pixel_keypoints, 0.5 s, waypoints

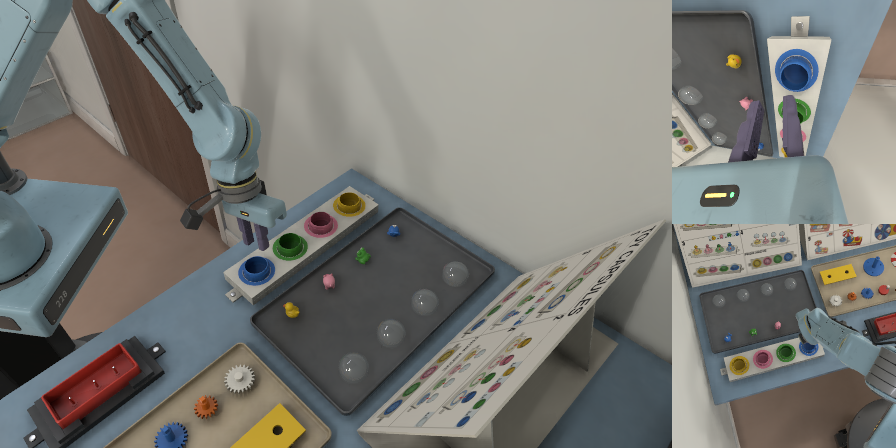R -146 24 861, 9 83 55, -82 -26 51, 24. Base. Camera 742, -1 -70 -71

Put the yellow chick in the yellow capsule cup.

R402432526418533512416513528 B500500500
